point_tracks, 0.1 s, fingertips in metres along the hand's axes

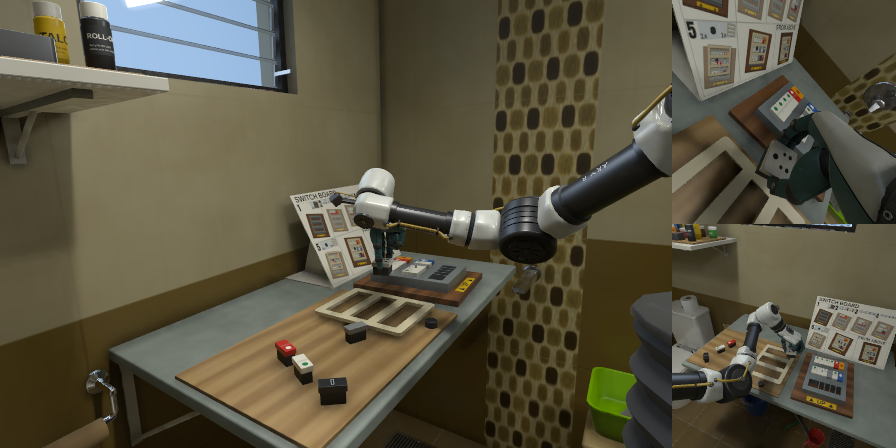R 118 93 1003, 4 98 19, 35 -19 92, 41, tips 15 19 124, 24 74 126, 7 75 125, -10 43 56, -22 42 51. Base. Camera 393, -4 -98 -18
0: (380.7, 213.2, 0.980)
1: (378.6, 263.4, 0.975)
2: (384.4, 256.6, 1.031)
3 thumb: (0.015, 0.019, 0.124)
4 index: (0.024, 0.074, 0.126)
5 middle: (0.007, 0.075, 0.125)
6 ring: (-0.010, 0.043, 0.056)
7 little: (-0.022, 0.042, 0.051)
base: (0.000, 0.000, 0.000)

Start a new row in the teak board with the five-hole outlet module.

0: (381.1, 213.0, 0.980)
1: (379.7, 262.3, 0.982)
2: (384.1, 257.2, 1.025)
3 thumb: (0.017, 0.043, 0.118)
4 index: (0.023, 0.062, 0.123)
5 middle: (0.006, 0.063, 0.122)
base: (0.000, 0.000, -0.081)
